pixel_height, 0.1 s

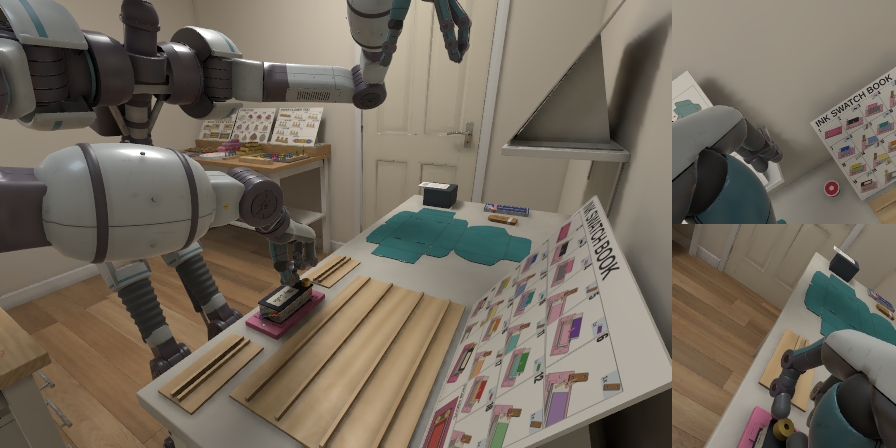R -96 362 613, 0 100 0, 55 0 84, 0, tips 13 46 132, 38 69 135, 9 56 87. L 168 -84 717, 0 100 0, -84 0 54, 119, tips 22 14 152, 30 -130 154, 6 -130 154. Base. Camera 412, -1 36 93, 100 2 0

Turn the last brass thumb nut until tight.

R295278050500500500501t505506499i496494498m500500500 L418054496 B500500500
